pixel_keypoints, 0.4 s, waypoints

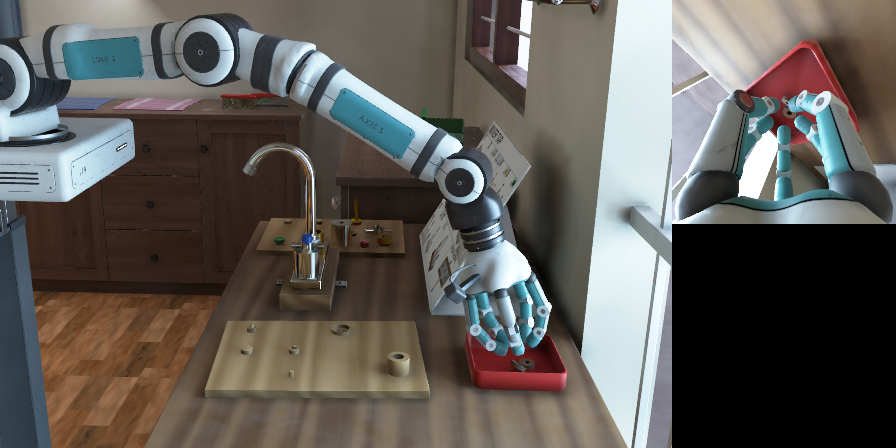R 259 167 1134, 32 93 18, 11 -23 97, 29, tips 0 -22 146, 22 -7 147, 13 18 147, -13 18 147, -21 -7 146. Base. Camera 1352, 0 -95 -30

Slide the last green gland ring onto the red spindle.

R638403501654530497662515499t500496500i503499500m502503499r498502500l497499500 B500500500
